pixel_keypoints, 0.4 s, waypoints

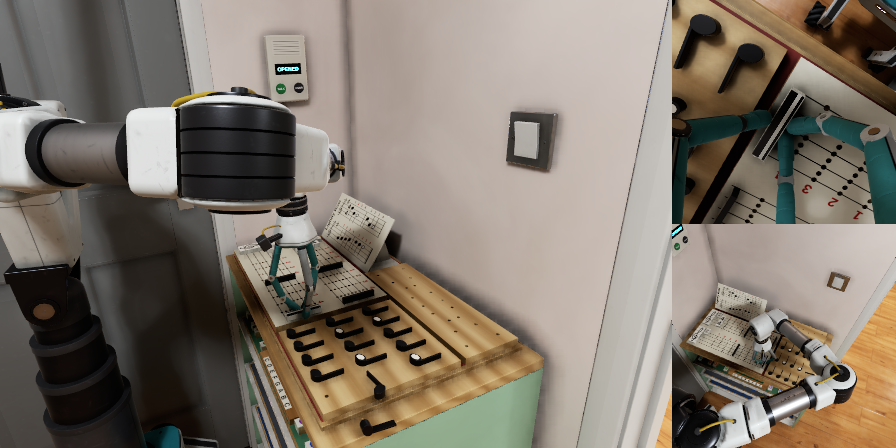R -69 171 806, 6 95 30, -42 -25 87, 11, tips 0 -19 199, 6 6 198, -6 6 198. Base. Camera 1249, -5 -94 -34

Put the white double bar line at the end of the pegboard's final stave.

R460543500470633490462616509t500497500i511504501m489504501 B500500500
